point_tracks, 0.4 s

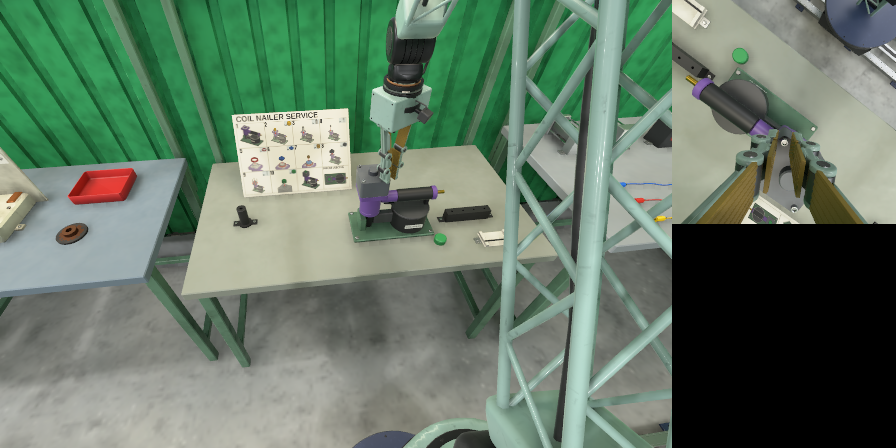R 153 -148 888, 0 68 73, -81 43 -40, 18. Camera 815, 0 -68 -73
0: (394.2, 134.0, 0.800)
1: (393.3, 168.9, 0.896)
2: (383.5, 173.8, 0.881)

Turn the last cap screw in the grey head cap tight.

0: (394.0, 134.2, 0.800)
1: (389.2, 167.6, 0.901)
2: (387.1, 175.5, 0.876)
